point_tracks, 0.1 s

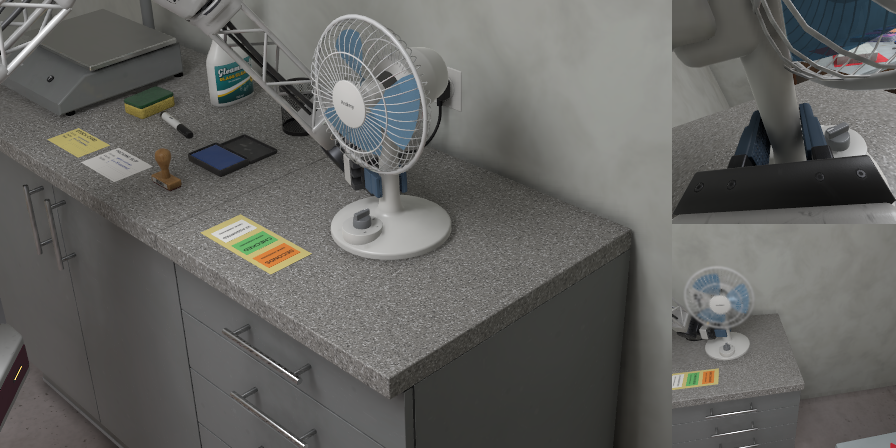R 91 -71 1913, 31 40 -86, -95 21 -25, 34. Camera 987, -5 -87 -50
0: (364.8, 157.2, 2.017)
1: (403.3, 178.5, 1.920)
2: (373.5, 184.8, 1.907)

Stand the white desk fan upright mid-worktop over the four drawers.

0: (364.7, 156.6, 2.016)
1: (410.0, 176.2, 1.922)
2: (366.4, 185.2, 1.902)
